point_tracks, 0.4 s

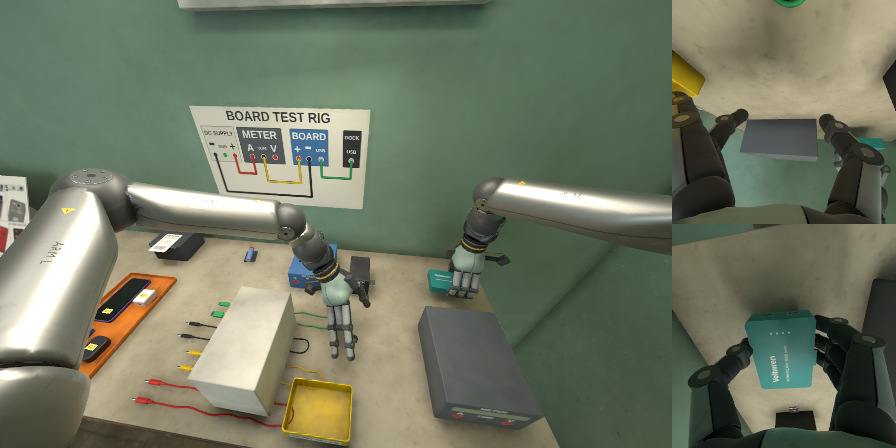R 355 174 670, 0 80 60, -19 59 -78, 63, tips 0 -42 145, 23 38 146, 0 38 146, -23 39 146. L 59 236 558, 50 81 29, 40 -51 76, 84, tips 0 52 145, 23 -100 131, 0 -50 147, -23 -102 129. Base. Camera 595, 0 -80 -59
0: (467.8, 252.4, 0.598)
1: (450.7, 270.7, 0.703)
2: (456.9, 292.8, 0.638)
3: (0.000, -0.042, 0.145)
4: (0.023, 0.038, 0.146)
5: (0.000, 0.038, 0.146)
6: (-0.023, 0.039, 0.146)
10: (334.5, 281.9, 0.524)
11: (364.9, 301.3, 0.598)
12: (351.6, 336.1, 0.519)
13: (0.000, 0.052, 0.145)
14: (0.023, -0.100, 0.131)
15: (0.000, -0.050, 0.147)
16: (-0.023, -0.102, 0.129)
base: (0.000, 0.000, 0.000)

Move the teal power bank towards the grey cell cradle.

0: (429.9, 251.1, 0.603)
1: (423.8, 271.2, 0.700)
2: (420.3, 288.2, 0.652)
3: (0.000, 0.008, 0.124)
4: (0.023, 0.009, 0.139)
5: (0.000, 0.008, 0.139)
6: (-0.023, 0.009, 0.139)
10: (328.4, 283.1, 0.522)
11: (360.1, 298.9, 0.601)
12: (348.8, 335.3, 0.523)
14: (0.023, -0.103, 0.129)
15: (0.000, -0.050, 0.146)
16: (-0.023, -0.102, 0.130)
